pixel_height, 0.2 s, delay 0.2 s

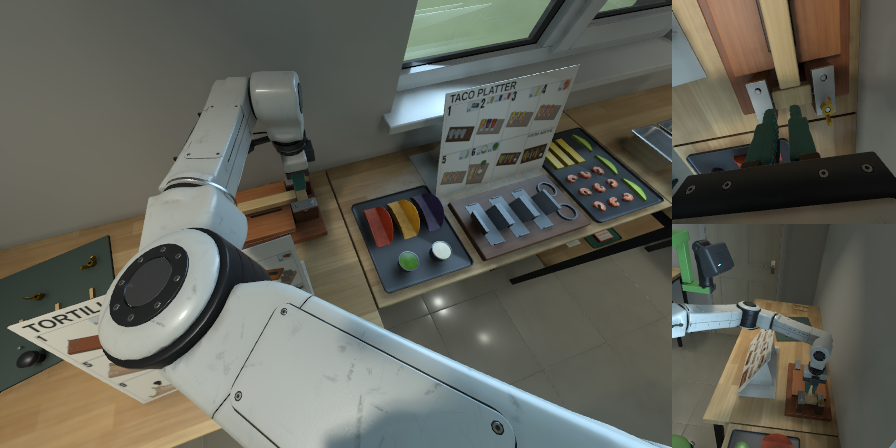R -95 462 356, 0 100 0, -27 0 96, 16. Base. Head -17 63. Camera 619, 0 89 45, 100 0 0

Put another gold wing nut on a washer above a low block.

R298181158500500500500 B507560500 E501500
